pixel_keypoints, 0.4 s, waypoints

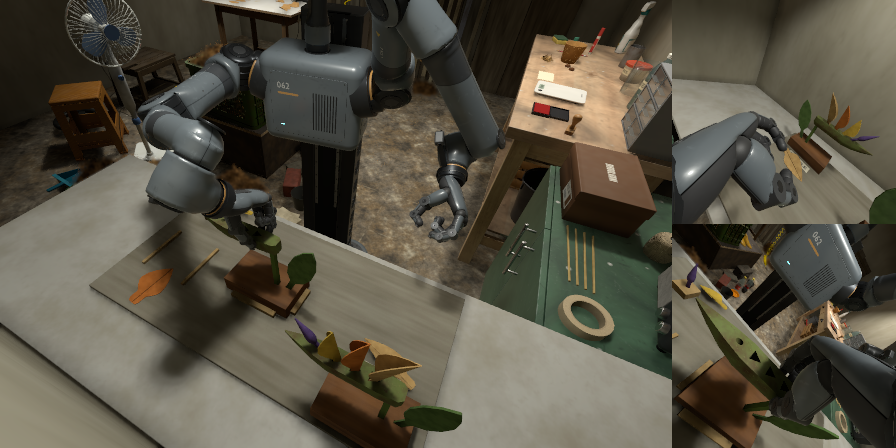R -158 22 673, 19 76 62, 43 -63 65, 27, tips 17 23 124, 25 67 124, 6 66 125, -14 43 56. L 179 18 681, -74 67 2, -54 -63 56, 14, tips 17 -25 108, 26 -67 109, 6 -44 75, -13 -40 66. Base. Camera 691, 4 -70 -71

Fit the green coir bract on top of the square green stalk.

R406440481419520501428503486t502515497i499493498m500494498r500500500 L629453500579503503592522498t500500500i500500500m500500500r500500500 B500500500
